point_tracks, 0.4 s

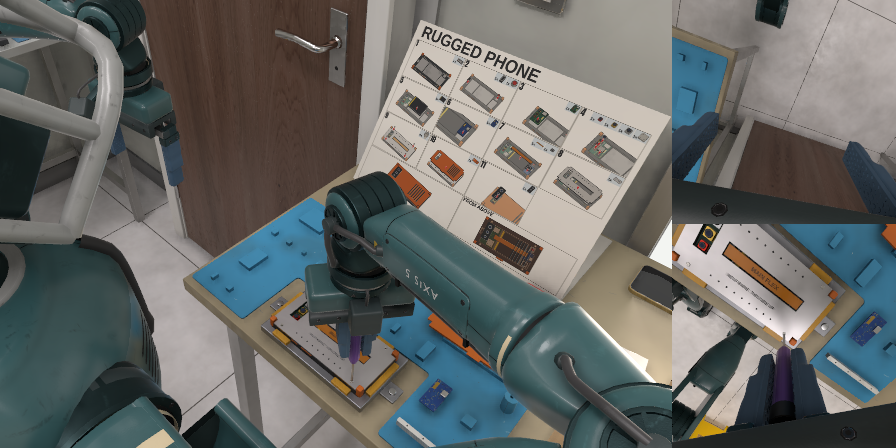R 22 141 658, -3 73 68, 99 -8 12, 14. L -275 -92 811, -4 72 69, -82 -42 38, 110. Base. Camera 1495, 3 -73 -68
0: (359.6, 274.3, 0.577)
1: (339.3, 344.6, 0.656)
2: (368.2, 341.5, 0.661)
10: (126.8, 85.1, 0.728)
11: (114.2, 142.6, 0.836)
12: (176.8, 176.4, 0.786)
base: (0.000, 0.000, 0.000)

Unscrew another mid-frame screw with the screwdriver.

0: (359.5, 276.1, 0.578)
1: (349.5, 350.3, 0.653)
2: (357.9, 338.2, 0.666)
10: (126.9, 85.0, 0.728)
11: (114.3, 142.5, 0.836)
12: (176.9, 176.3, 0.786)
